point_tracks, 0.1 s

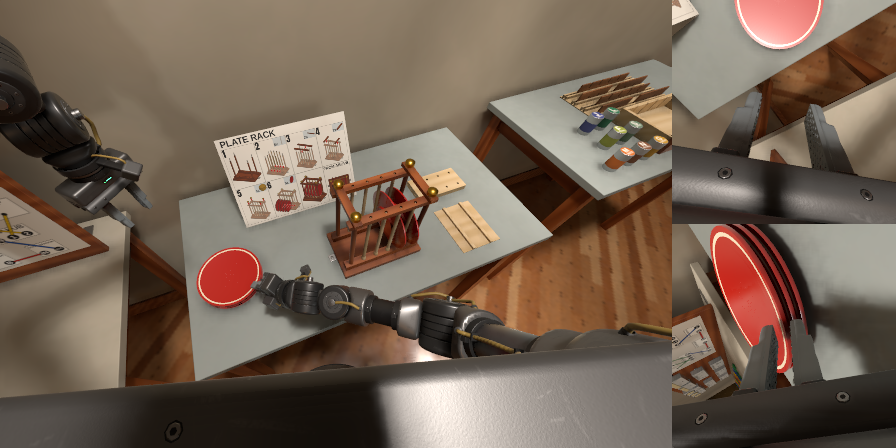R -226 183 784, -76 4 65, 51 65 56, 14. L -412 -24 556, 0 55 83, -38 77 -51, 40. Base. Head -4 56. Camera 1580, 0 -56 -83
0: (283.4, 291.5, 0.707)
1: (253.1, 283.3, 0.775)
2: (260.9, 289.3, 0.794)
10: (90.5, 169.1, 0.456)
11: (123.1, 222.5, 0.540)
12: (145.5, 200.5, 0.571)
base: (0.000, 0.000, 0.000)
head: (-0.075, 0.979)

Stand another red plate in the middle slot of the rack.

0: (282.0, 291.2, 0.712)
1: (253.4, 284.3, 0.783)
2: (258.1, 287.9, 0.795)
10: (90.6, 169.1, 0.456)
11: (123.2, 222.5, 0.540)
12: (145.6, 200.5, 0.571)
head: (-0.073, 0.979)
